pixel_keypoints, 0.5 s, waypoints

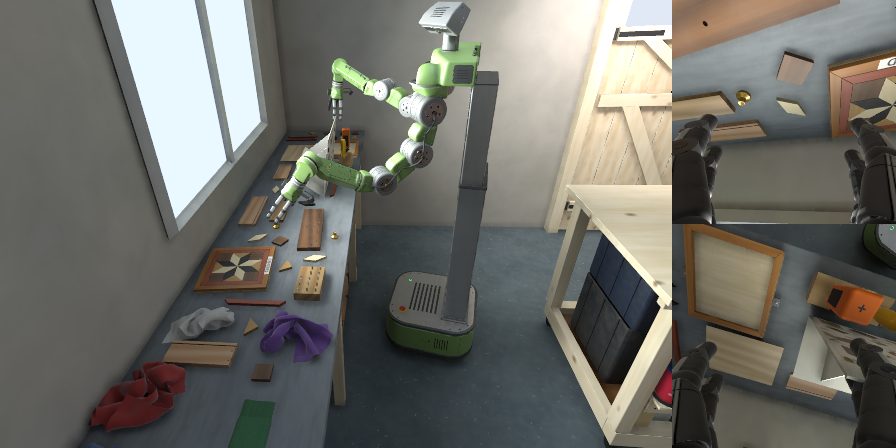R -8 -632 2256, -11 81 57, 21 58 -78, 126, tips 19 -74 146, 18 74 147, -18 74 146, -18 -74 147. L -221 -59 1596, -50 64 59, -32 50 -81, 126, tips 18 74 147, 18 -74 147, -18 -74 147, -18 74 147. Base. Camera 1729, -5 -86 -51

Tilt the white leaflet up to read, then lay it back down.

R499302500494327500499341500t500500500m500501500r500500500 L457446500i500500500 B500500500
